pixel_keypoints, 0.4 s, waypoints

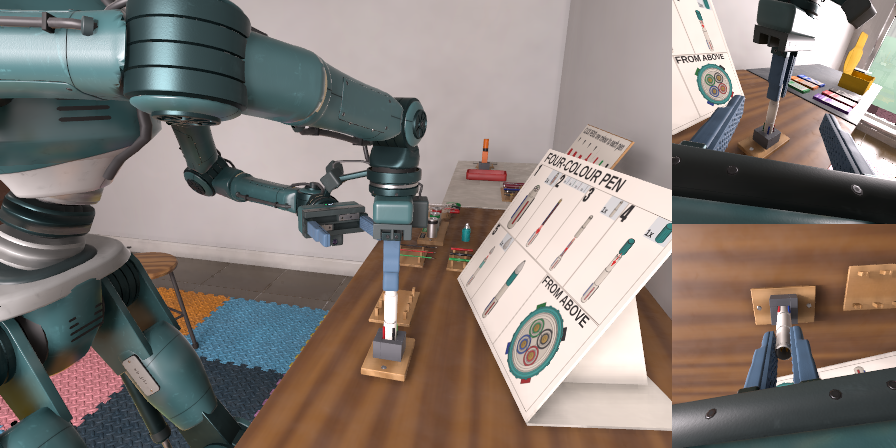R 75 74 644, 1 96 28, 12 -28 95, 15. L 25 18 749, 34 28 -90, -94 10 -33, 79. Base. Camera 377, -1 -96 -28

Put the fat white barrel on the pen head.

R556453501545584516563576488 L490486500
